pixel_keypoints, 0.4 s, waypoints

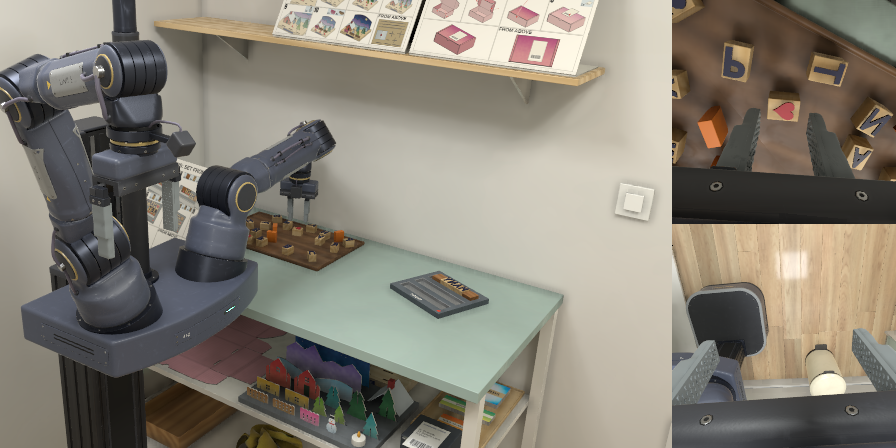R -266 14 1017, -5 93 36, -51 29 -81, 110. L -118 -21 2343, -5 93 36, 98 12 -19, 38. Base. Camera 892, 5 -93 -36

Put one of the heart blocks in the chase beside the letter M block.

L463446505 B500500500
